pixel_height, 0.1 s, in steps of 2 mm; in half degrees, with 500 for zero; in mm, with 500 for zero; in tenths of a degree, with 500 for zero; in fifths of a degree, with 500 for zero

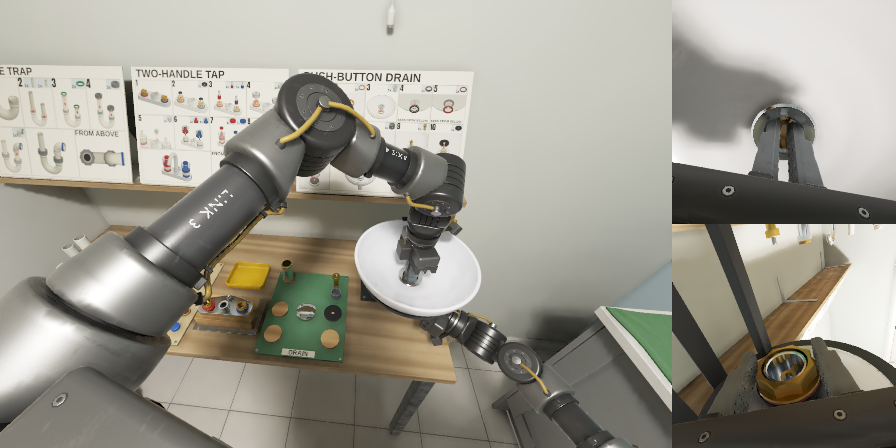R 181 550 397, -79 -16 59, -60 0 -80, 54. L 184 492 394, 0 100 0, 9 0 -100, 10. Base. Head 21 40. Camera 1468, 0 64 77, 100 0 0

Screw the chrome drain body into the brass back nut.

R404288459500483500490 L409274488500558500507 E500500
